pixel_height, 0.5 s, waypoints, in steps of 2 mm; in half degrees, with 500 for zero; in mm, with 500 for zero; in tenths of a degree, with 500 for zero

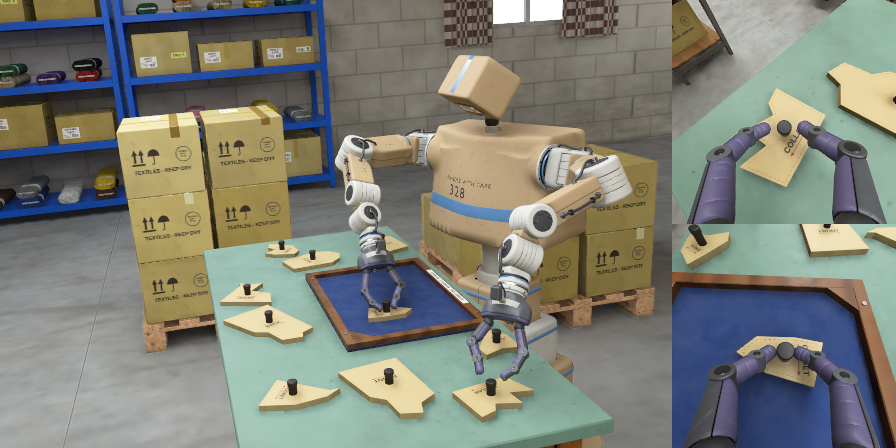R 78 652 1534, 15 73 -66, -97 0 -23, 19, tips 0 -17 146, 0 18 146. L 248 630 1146, -36 73 -58, -85 0 53, 31, tips 0 24 146, 0 -23 147. Base. Camera 1508, -2 28 96, 100 7 0

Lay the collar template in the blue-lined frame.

R385291443500500500513t500493500i500506500 L490382426500500500482t500490500i500509500 B500500500
